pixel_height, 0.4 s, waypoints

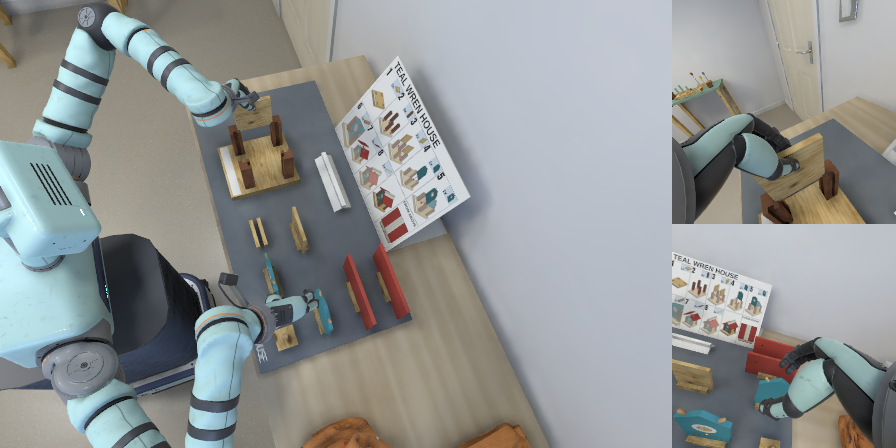R -20 780 166, -2 89 45, 100 0 5, 48, tips 13 9 104, 18 70 105, 4 70 105. L -136 822 645, 46 87 15, 34 -1 -94, 5, tips 13 -31 104, 18 -48 105, 3 -48 105. Base. Camera 1044, 8 92 38, 100 -9 0

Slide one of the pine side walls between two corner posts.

R290295264500500500499t500500500i500500500m500500499 L251113184500501499495t502489497i499507498m500503499 B500500500
